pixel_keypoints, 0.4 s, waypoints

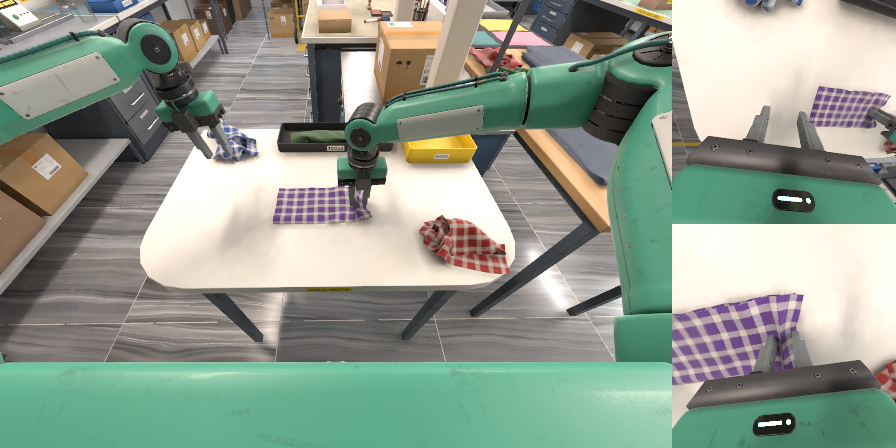R 59 -63 649, 0 61 79, 100 -3 3, 24. L -275 -169 571, 17 60 78, 99 -10 -14, 41. Base. Head 0 52. Camera 489, 0 -61 -79

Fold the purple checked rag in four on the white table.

R523410506513465504525464504 L348315503394387502370393502 B500500500 E496499
